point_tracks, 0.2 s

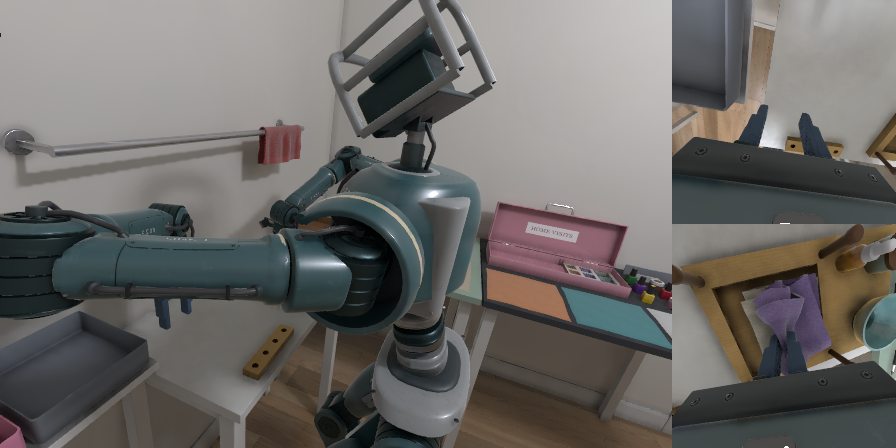R -153 134 1034, -5 78 62, 39 -55 73, 10. L -329 186 678, -11 92 37, 37 -31 87, 44. Base. Camera 586, 10 -93 -36
0: (284.4, 236.8, 0.960)
1: (283.6, 269.0, 1.023)
2: (288.4, 262.8, 1.045)
10: (170.2, 262.5, 0.633)
11: (186.9, 305.5, 0.706)
12: (161.8, 322.8, 0.650)
base: (0.000, 0.000, 0.000)

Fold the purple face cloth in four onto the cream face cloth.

0: (284.3, 239.3, 0.959)
1: (283.2, 271.5, 1.021)
2: (287.8, 265.7, 1.042)
10: (170.3, 262.4, 0.634)
11: (187.0, 305.5, 0.706)
12: (161.9, 322.8, 0.650)
